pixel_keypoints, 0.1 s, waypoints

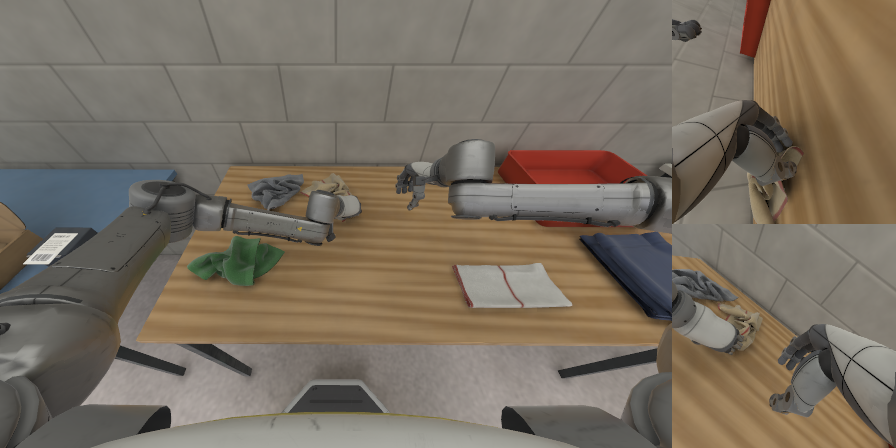R 202 -77 647, -8 60 80, -16 -80 58, 48, tips 13 19 134, 25 83 135, 6 83 136, -11 84 131. L 27 -33 814, -21 14 97, -93 27 -24, 24, tips 15 -30 134, 25 -70 135, 6 -71 135, -11 -71 132. Base. Head 0 49. Camera 621, 0 -66 -75

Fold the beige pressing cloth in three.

R584409500573470504565449496t500500500i500500500m500500500r500500500 L515476514502487514510485511t500500500i500500500m500500500r500499500 B500501500 E496499
